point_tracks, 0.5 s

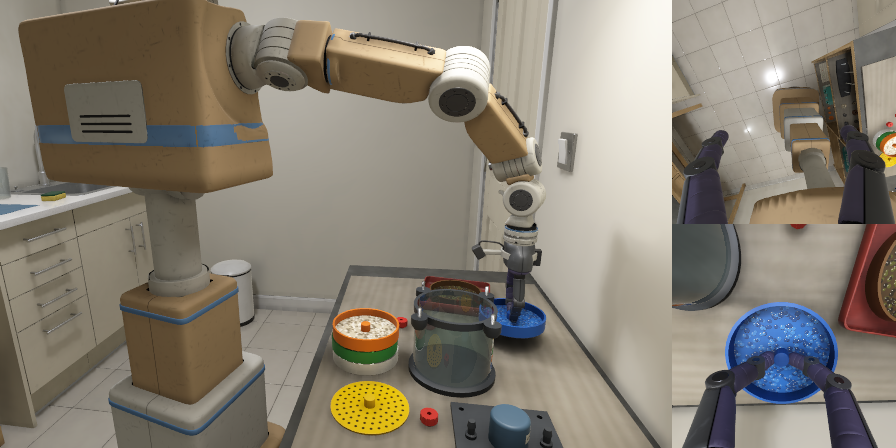R 356 176 850, 1 96 27, 22 -26 94, 12, tips 0 -18 146, 0 11 146. L -323 -279 1171, 1 97 25, 91 9 -40, 126, tips 0 75 146, 0 -74 147. Base. Camera 467, -2 -97 -25
0: (517.3, 254.0, 0.818)
1: (512.5, 313.7, 0.834)
2: (509.8, 306.4, 0.865)
3: (0.000, -0.018, 0.146)
4: (0.000, 0.011, 0.146)
10: (215.6, 77.5, 1.141)
11: (240.8, 122.8, 1.142)
12: (198.8, 122.9, 1.201)
13: (0.000, 0.075, 0.146)
14: (0.000, -0.074, 0.147)
base: (0.000, 0.000, 0.000)

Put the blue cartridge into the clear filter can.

0: (479.0, 204.5, 0.886)
1: (475.0, 259.7, 0.908)
2: (474.2, 256.5, 0.927)
3: (0.000, -0.008, 0.142)
4: (0.000, -0.004, 0.139)
10: (215.6, 77.5, 1.141)
11: (240.7, 122.8, 1.142)
12: (198.8, 123.0, 1.201)
